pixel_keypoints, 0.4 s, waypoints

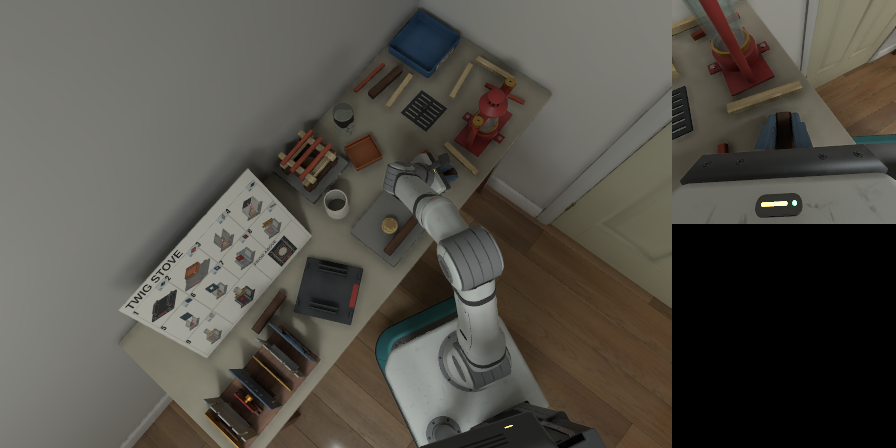R 311 -138 1385, 71 -13 69, 43 86 -28, 21. Camera 1340, -9 -27 -96

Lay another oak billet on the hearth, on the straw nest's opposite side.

R583421474606407476612422478
